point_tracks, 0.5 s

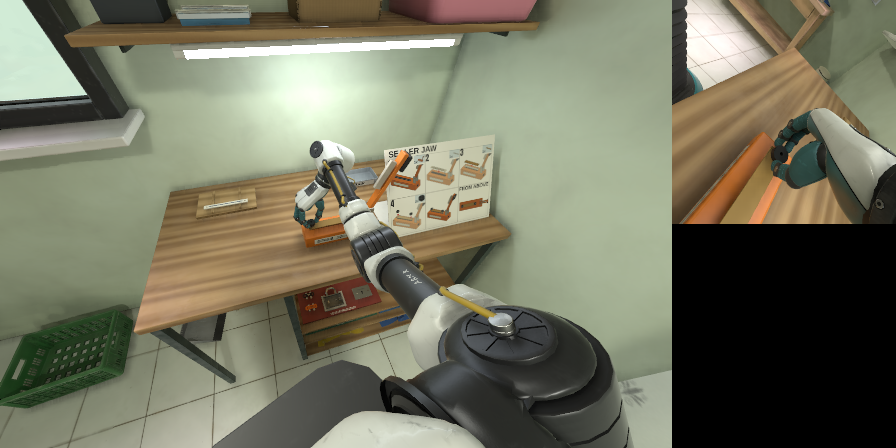R -81 -9 779, -2 67 74, -88 33 -33, 18, tips 15 30 124, 24 63 125, 6 63 124, -10 43 56, -22 42 51. Base. Head -34 45. Camera 1449, 2 -68 -73
0: (307.9, 192.0, 0.690)
1: (315.5, 218.4, 0.785)
2: (304.8, 222.3, 0.772)
3: (0.015, 0.030, 0.124)
4: (0.024, 0.063, 0.125)
5: (0.006, 0.063, 0.124)
6: (-0.010, 0.043, 0.056)
7: (-0.022, 0.042, 0.051)
base: (0.000, 0.000, 0.000)
head: (-0.595, 0.787)

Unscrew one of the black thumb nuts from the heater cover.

0: (307.8, 191.9, 0.690)
1: (313.0, 218.9, 0.783)
2: (307.2, 222.3, 0.772)
3: (0.015, 0.041, 0.121)
4: (0.022, 0.056, 0.123)
5: (0.007, 0.059, 0.124)
6: (-0.011, 0.043, 0.056)
7: (-0.021, 0.042, 0.051)
head: (-0.592, 0.788)
